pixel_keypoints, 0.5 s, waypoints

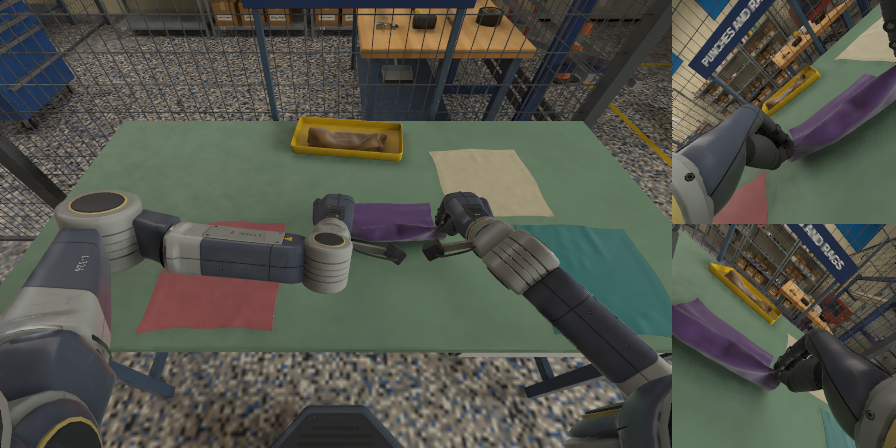R 226 -1 632, 0 28 96, -4 -96 28, 0, tips 15 41 124, 22 52 126, 4 51 125, -13 47 122, -27 48 109. L 13 3 640, 0 28 96, -10 95 -28, 0, tips 15 -39 125, 21 -50 126, 4 -48 124, -13 -47 122, -28 -49 109. Base. Head 0 52. Camera 1451, 0 -61 -79

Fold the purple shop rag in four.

R629514509606540509604525508t504532484i496481491m501492496r500501500l500500500 L506514503504542502505527502t504468484i498519491m502506496r500499500l500500500 B500501500
